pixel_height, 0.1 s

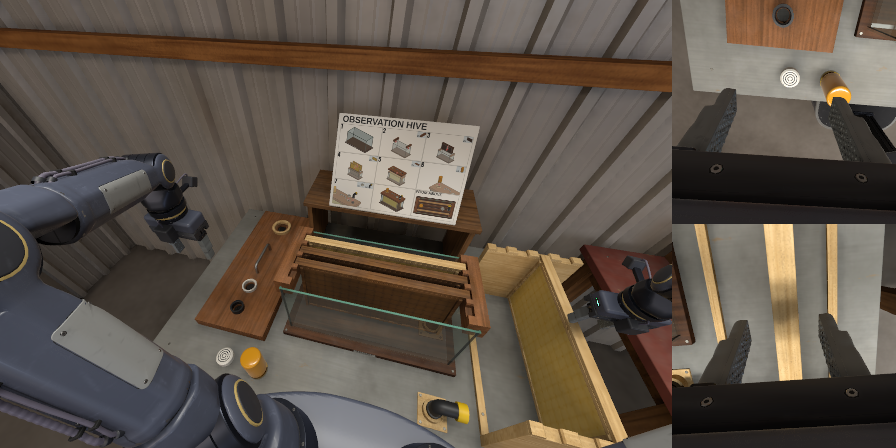R 600 592 270, 5 98 20, 97 0 -23, 54. L -347 488 400, -1 100 0, 97 1 -23, 74. Base. Camera 891, 0 70 71, 100 0 0

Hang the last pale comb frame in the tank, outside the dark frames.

R581324272500500500500 L193249403500500500500 B500500500
